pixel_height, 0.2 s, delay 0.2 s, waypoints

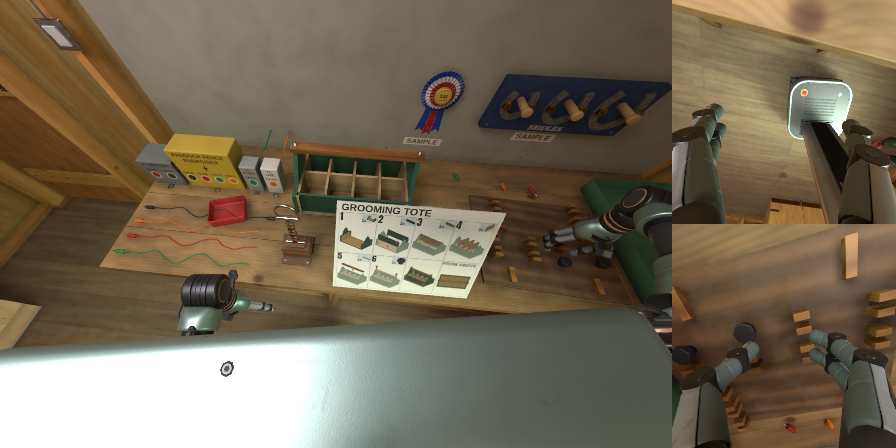R 692 647 286, 0 100 0, -94 0 33, 56, tips 0 -37 145, 12 36 147, -12 36 147. L -268 712 117, 0 100 0, 100 0 6, 126, tips 0 75 145, 12 -74 147, -12 -74 147. Base. Camera 742, 0 87 50, 100 0 0

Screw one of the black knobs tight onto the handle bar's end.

R563249093500499500501t500500500i500500500m500500500 L245309029500500499500 B500501500
